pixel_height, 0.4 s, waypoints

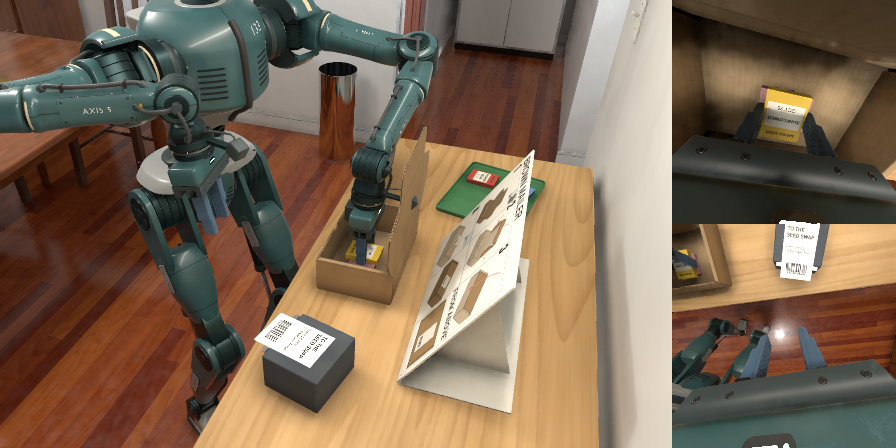R -190 575 810, 17 98 -5, -22 -1 -98, 39. L 71 802 1017, -1 100 0, -32 0 -95, 53. Base. Camera 831, 1 59 81, 100 -1 0

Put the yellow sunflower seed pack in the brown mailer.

R215218256 L365249028500500500514 B500500500
